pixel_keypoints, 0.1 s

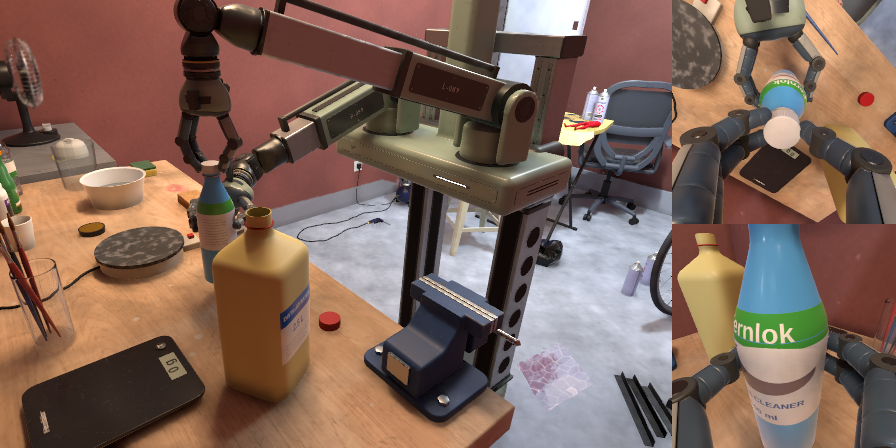R -228 -3 855, -7 52 -85, -100 -5 6, 61, tips 0 -41 145, 12 37 146, -12 38 146. L -224 -110 807, -2 90 43, 96 13 -23, 23, tips 0 21 145, 12 -19 146, -12 -21 146. Camera 529, 1 -90 -43

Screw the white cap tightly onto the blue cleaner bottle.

R397452500397496500364494499t500524495i500479496m500479496 L369307498381412493372406504t500478491i500517494m500518494
